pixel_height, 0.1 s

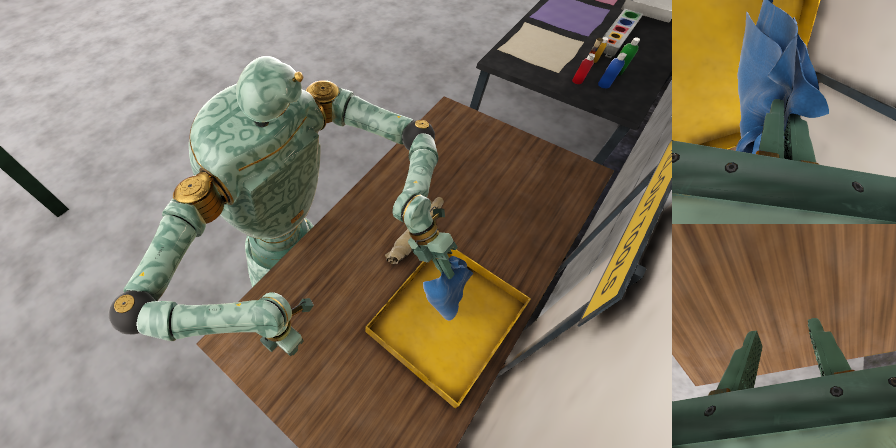R -175 975 282, 0 100 0, 77 0 -64, 48. L 246 898 434, 48 75 -46, 54 -66 -51, 3. Base. Camera 1106, -4 83 55, 100 5 0

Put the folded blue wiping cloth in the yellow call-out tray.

R285342131 L457284202486499487497 B500500500
